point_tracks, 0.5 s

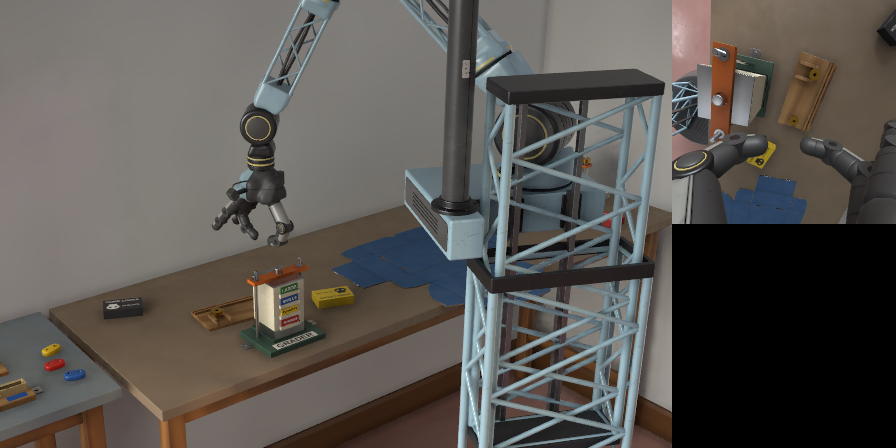R -165 38 2255, 0 93 37, -73 -26 63, 38, tips 0 -32 158, 30 125 157, 0 30 160, -30 122 159. Base. Camera 1078, 0 -93 -38
0: (260.8, 190.0, 2.210)
1: (271.1, 243.1, 2.237)
2: (253.5, 236.3, 2.273)
3: (0.000, -0.032, 0.158)
4: (0.030, 0.125, 0.157)
5: (0.000, 0.030, 0.160)
6: (-0.030, 0.122, 0.159)
base: (0.000, 0.000, 0.000)

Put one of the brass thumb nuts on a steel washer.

0: (265.5, 225.7, 2.296)
1: (275.6, 276.2, 2.325)
2: (257.7, 269.3, 2.359)
3: (0.000, -0.031, 0.158)
6: (-0.030, 0.126, 0.156)
